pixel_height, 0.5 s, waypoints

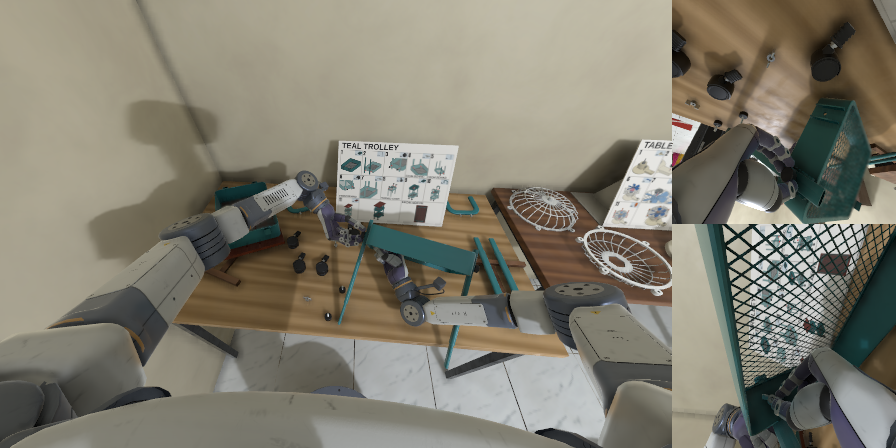R 116 544 402, -78 -45 44, 36 26 90, 0, tips 16 39 124, 16 53 126, 6 44 65, -10 42 58, -22 41 52. L 74 531 421, 93 0 -36, 15 -91 38, 15, tips 15 -32 124, 24 -61 125, 7 -63 125, -9 -41 62, -20 -39 56. Base. Head 5 49. Camera 678, 0 76 65, 100 0 0

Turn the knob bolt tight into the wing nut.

R373240135t502506498i501493498m500500500r500500500l501500500 L359233147544499483485t501492498i500503500m500504498r499500496l500500497 B500500500 E500500
